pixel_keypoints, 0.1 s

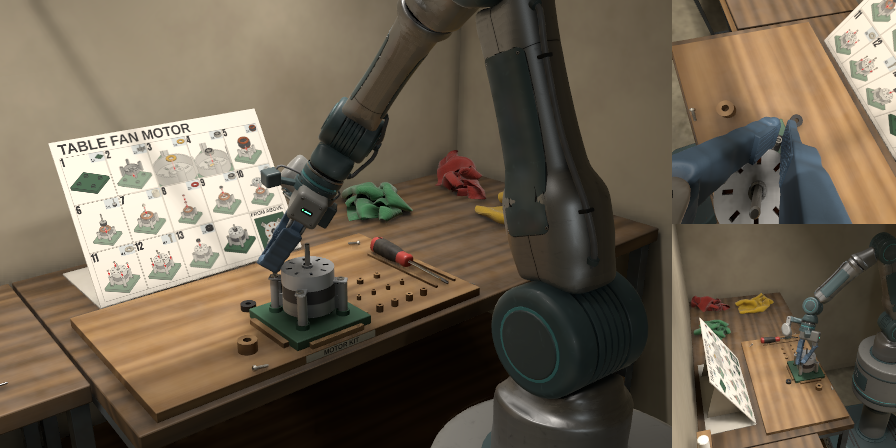R -105 61 1183, -51 80 32, 2 -36 93, 7. Base. Camera 579, -2 -94 -35

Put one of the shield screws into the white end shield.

R471464500432563497434550502 B500500500
